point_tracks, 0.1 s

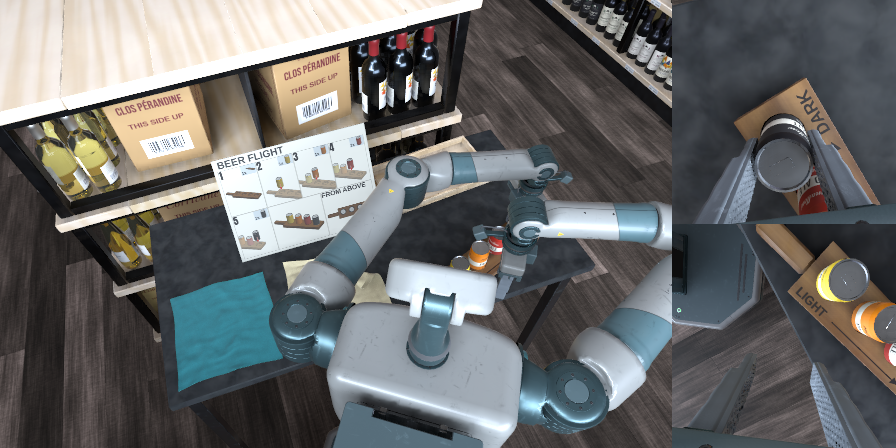R 403 142 1193, 7 60 80, 31 -77 55, 58. L 512 7 1394, 6 60 80, 24 77 -60, 50. Base. Camera 1205, -7 -60 -80
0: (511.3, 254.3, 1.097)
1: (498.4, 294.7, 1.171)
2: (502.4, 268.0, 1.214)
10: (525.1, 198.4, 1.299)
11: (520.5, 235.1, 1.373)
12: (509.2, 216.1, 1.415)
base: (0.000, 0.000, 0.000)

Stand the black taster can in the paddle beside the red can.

0: (511.3, 254.2, 1.097)
1: (498.4, 294.7, 1.172)
2: (502.5, 268.0, 1.214)
10: (525.0, 198.8, 1.299)
11: (522.9, 239.8, 1.365)
12: (506.8, 212.4, 1.425)
